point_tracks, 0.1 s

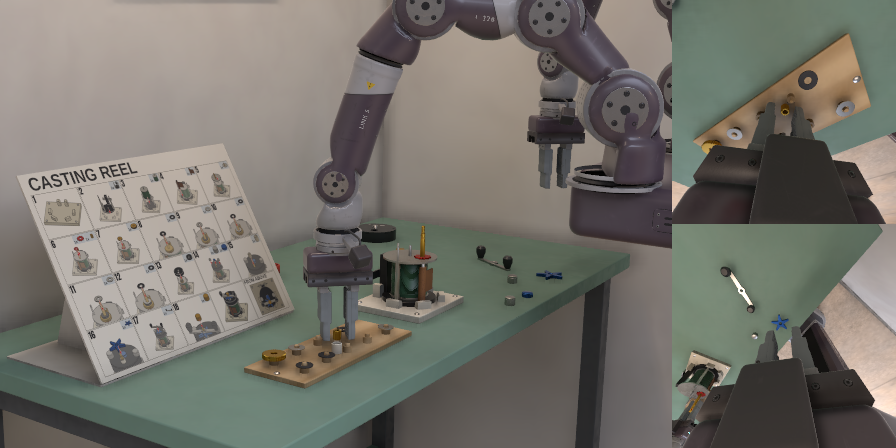R 409 -81 1953, -1 98 20, 98 -3 19, 23. L 2 156 1529, 0 98 21, 98 -4 17, 26. Base. Camera 1348, 1 -98 -21
0: (555.9, 116.4, 1.929)
1: (541.9, 180.4, 1.949)
2: (563.3, 179.9, 1.957)
10: (336.7, 249.7, 1.504)
11: (351.9, 328.1, 1.533)
12: (321.2, 329.8, 1.525)
base: (0.000, 0.000, 0.000)

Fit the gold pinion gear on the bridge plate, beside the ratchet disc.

0: (555.9, 116.4, 1.929)
1: (541.9, 180.4, 1.949)
2: (563.4, 179.9, 1.957)
10: (336.9, 249.6, 1.504)
11: (351.4, 328.2, 1.533)
12: (320.7, 329.5, 1.525)
